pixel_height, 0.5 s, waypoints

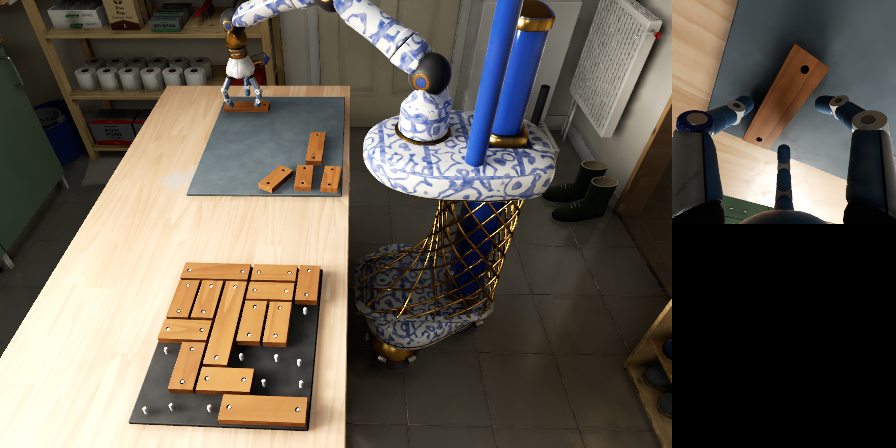R -311 771 1440, 0 100 1, -2 1 -100, 79, tips 0 -47 147, 41 24 147, -41 24 147. Base. Camera 822, -1 68 73, 100 1 0

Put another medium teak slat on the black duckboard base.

R244105028500501500479t500510499i489494499m511494499 B500500500
